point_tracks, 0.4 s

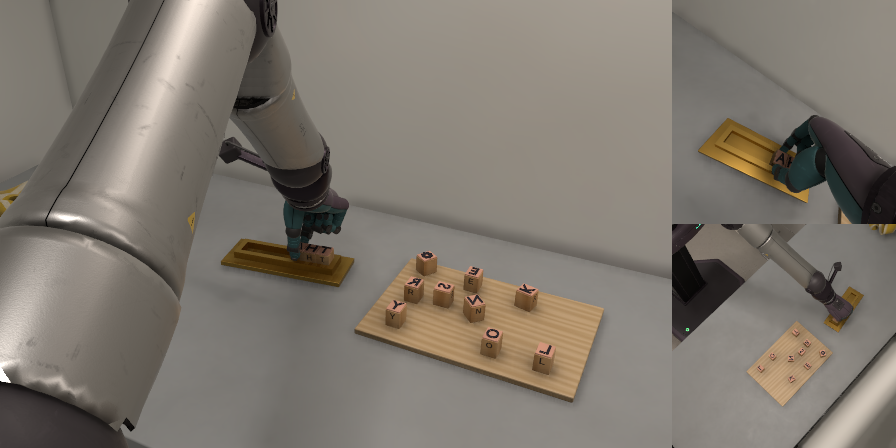R -53 32 1046, -15 83 54, 35 -46 81, 8, tips 15 30 124, 15 62 125, 7 45 63, -10 43 56, -22 42 50. Base. Camera 589, -2 -87 -50
0: (310.3, 174.8, 0.982)
1: (295.5, 249.7, 1.035)
2: (303.1, 240.4, 1.058)
3: (0.015, 0.030, 0.124)
4: (0.015, 0.062, 0.125)
5: (0.007, 0.045, 0.063)
6: (-0.010, 0.043, 0.056)
7: (-0.022, 0.042, 0.050)
base: (0.000, 0.000, 0.000)

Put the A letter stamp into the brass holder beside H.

0: (310.8, 175.5, 0.981)
1: (294.9, 250.9, 1.033)
2: (303.5, 240.3, 1.059)
3: (0.015, 0.027, 0.124)
4: (0.015, 0.067, 0.126)
6: (-0.010, 0.044, 0.055)
